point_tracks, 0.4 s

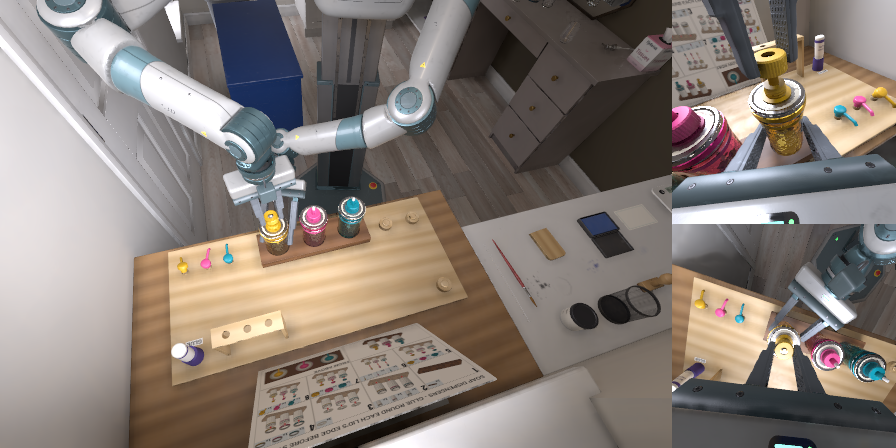R -156 -19 724, -5 49 87, 90 -36 25, 33. L -162 41 830, -10 99 4, -100 -10 0, 64. Base. Camera 1656, 5 -49 -87
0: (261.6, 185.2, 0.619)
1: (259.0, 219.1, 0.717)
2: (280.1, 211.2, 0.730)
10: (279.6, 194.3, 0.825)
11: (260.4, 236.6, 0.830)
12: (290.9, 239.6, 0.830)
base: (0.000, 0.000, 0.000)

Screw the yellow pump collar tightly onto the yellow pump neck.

0: (263.7, 191.7, 0.640)
1: (267.2, 221.6, 0.742)
2: (275.0, 218.7, 0.747)
10: (279.6, 194.5, 0.826)
11: (262.2, 237.1, 0.830)
12: (289.1, 239.7, 0.830)
